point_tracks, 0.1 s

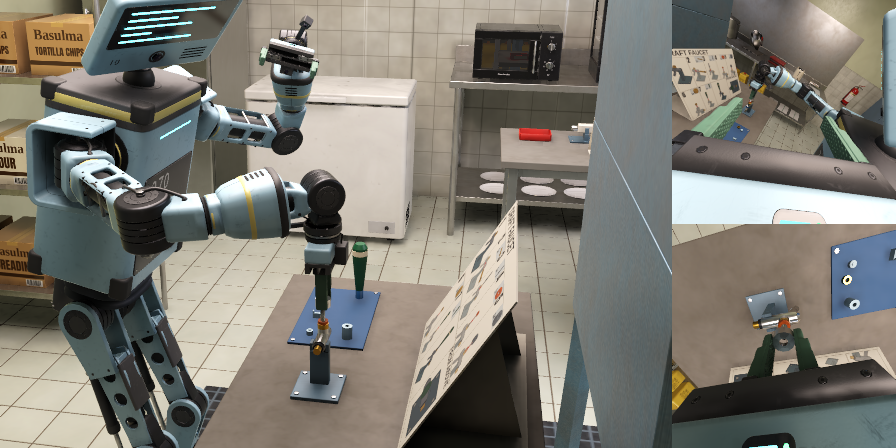R -23 140 1519, 1 94 34, 16 -34 93, 27. L -113 -369 1923, -1 46 -89, -97 -24 -11, 110. Base. Camera 823, 1 -94 -35
0: (321.8, 237.9, 1.478)
1: (320.4, 303.7, 1.498)
2: (324.9, 293.0, 1.541)
10: (289.9, 51.9, 2.029)
11: (259.7, 58.6, 1.916)
12: (313.5, 72.9, 1.930)
base: (0.000, 0.000, 0.000)

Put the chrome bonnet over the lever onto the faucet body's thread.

0: (321.8, 240.5, 1.480)
1: (321.6, 303.2, 1.511)
2: (323.6, 298.4, 1.531)
10: (289.8, 51.8, 2.029)
11: (259.7, 58.6, 1.916)
12: (313.5, 72.8, 1.930)
